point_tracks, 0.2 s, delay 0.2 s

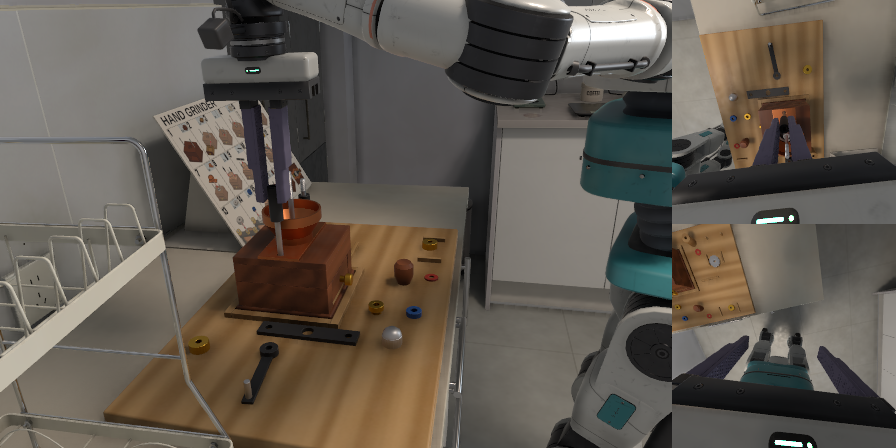R 305 -333 948, 5 92 38, 58 -34 74, 128. L -80 -42 667, 5 92 38, -97 -4 22, 16. Base. Camera 415, -5 -92 -38
0: (508.4, -34.5, 0.902)
1: (488.5, 42.4, 0.893)
2: (516.8, 36.2, 1.003)
10: (262.1, 94.6, 0.621)
11: (258.5, 190.1, 0.671)
12: (285.6, 190.7, 0.663)
base: (0.000, 0.000, 0.000)

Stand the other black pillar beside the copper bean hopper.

0: (508.4, -34.5, 0.902)
1: (488.5, 42.4, 0.893)
2: (516.8, 36.2, 1.002)
10: (265.5, 127.1, 0.636)
11: (267.5, 218.4, 0.684)
12: (282.3, 218.9, 0.679)
